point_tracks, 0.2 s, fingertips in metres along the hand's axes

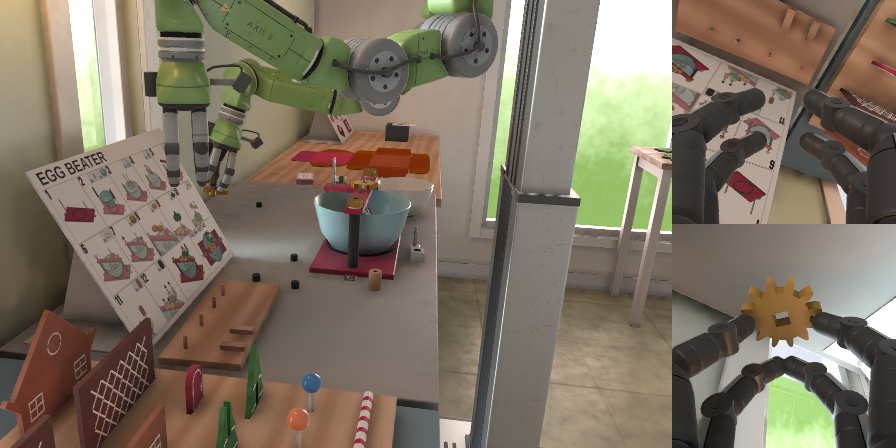R -294 -97 1347, -34 93 14, 45 29 -84, 39, tips 18 -27 146, 18 28 146, -18 5 146, -18 -6 145. L -206 -72 802, -3 95 31, 26 31 -92, 27, tips 19 21 147, 18 -21 147, -18 -21 147, -18 21 147. Base. Camera 1269, 3 -95 -31
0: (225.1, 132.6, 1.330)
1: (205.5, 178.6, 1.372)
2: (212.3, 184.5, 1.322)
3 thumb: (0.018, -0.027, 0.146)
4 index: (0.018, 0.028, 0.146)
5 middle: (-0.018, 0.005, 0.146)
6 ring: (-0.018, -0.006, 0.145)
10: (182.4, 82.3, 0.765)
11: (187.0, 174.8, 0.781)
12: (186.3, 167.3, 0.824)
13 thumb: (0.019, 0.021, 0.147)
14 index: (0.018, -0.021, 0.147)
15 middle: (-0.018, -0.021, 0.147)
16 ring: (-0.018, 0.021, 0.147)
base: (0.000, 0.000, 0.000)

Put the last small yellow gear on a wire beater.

0: (224.9, 126.4, 1.312)
1: (205.9, 174.3, 1.345)
2: (212.1, 178.5, 1.309)
3 thumb: (0.018, -0.015, 0.143)
4 index: (0.018, 0.010, 0.141)
5 middle: (-0.018, -0.013, 0.137)
6 ring: (-0.018, 0.011, 0.137)
10: (182.1, 82.4, 0.766)
11: (186.7, 174.9, 0.781)
12: (186.0, 167.4, 0.824)
15 middle: (-0.018, -0.022, 0.147)
